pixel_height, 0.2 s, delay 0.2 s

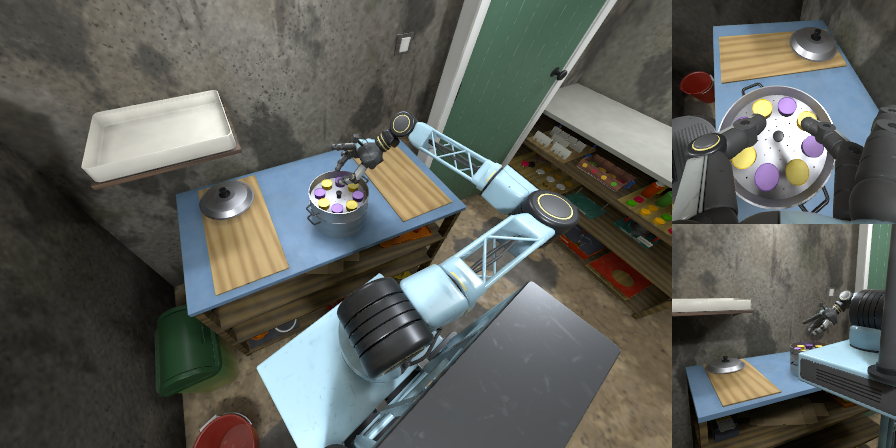R 20 674 752, -74 66 -7, -13 -5 99, 47, tips 0 -36 176, 30 122 159, 0 34 178, -30 124 157. Camera 925, 0 80 61, 100 0 0

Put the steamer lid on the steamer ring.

R338173250499500501496t500503500i500503498m500496500r500500500
